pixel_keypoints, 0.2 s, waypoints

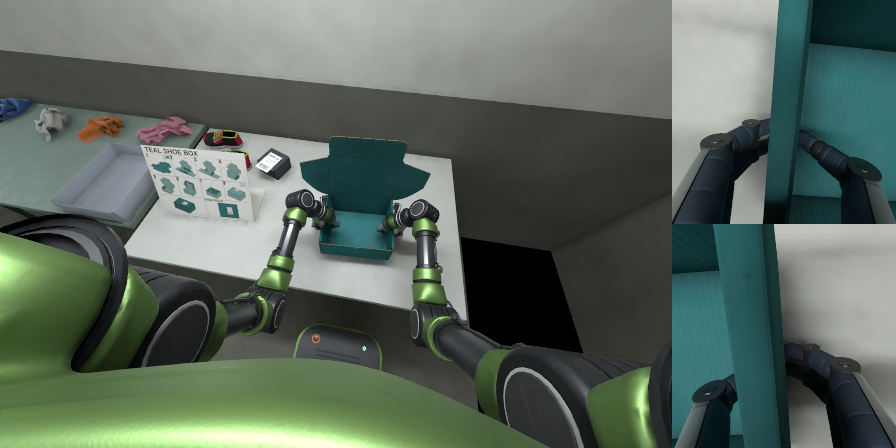R 225 37 949, 3 35 94, 100 7 -6, 8, tips 0 -17 143, 12 9 145, -12 7 146. L -44 11 948, 2 35 94, 99 10 -6, 19, tips 0 21 143, 12 -14 146, -12 -14 145. Base. Camera 1648, 0 -50 -86

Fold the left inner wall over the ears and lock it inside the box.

R556500511549514510553514510t500501500i500500500m500499499 L486486500490502501485502500t500480492i500520491m500518492 B500500500
